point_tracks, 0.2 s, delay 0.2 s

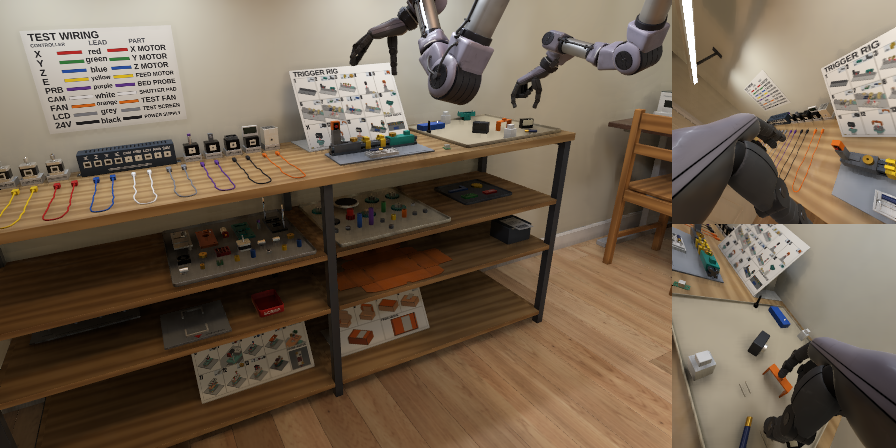R 700 -444 1660, 4 92 39, -81 -20 55, 35, tips 15 12 124, 24 81 126, 5 43 74, -11 40 66, -27 37 59. L 110 -449 1275, -21 89 40, 94 30 -16, 96, tips 15 12 123, 26 -105 124, 5 -106 125, -16 -106 122, -40 -102 103. Base. Camera 1236, -5 -92 -39
0: (528.1, 69.2, 1.612)
1: (531.7, 103.7, 1.645)
2: (516.3, 102.9, 1.675)
3: (0.015, 0.012, 0.124)
4: (0.024, 0.081, 0.126)
5: (0.005, 0.043, 0.074)
6: (-0.011, 0.040, 0.066)
7: (-0.027, 0.037, 0.059)
10: (384.3, 20.0, 1.227)
11: (393.2, 70.1, 1.266)
12: (354.2, 60.4, 1.285)
13: (0.015, 0.012, 0.123)
14: (0.026, -0.105, 0.124)
15: (0.005, -0.106, 0.125)
16: (-0.016, -0.106, 0.122)
17: (-0.040, -0.102, 0.103)
base: (0.000, 0.000, 0.000)

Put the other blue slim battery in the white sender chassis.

0: (530.0, 72.7, 1.615)
1: (533.7, 107.0, 1.648)
2: (518.1, 106.3, 1.677)
4: (0.023, 0.081, 0.126)
6: (-0.012, 0.040, 0.065)
10: (384.4, 20.0, 1.227)
11: (393.3, 70.1, 1.266)
12: (354.4, 60.4, 1.285)
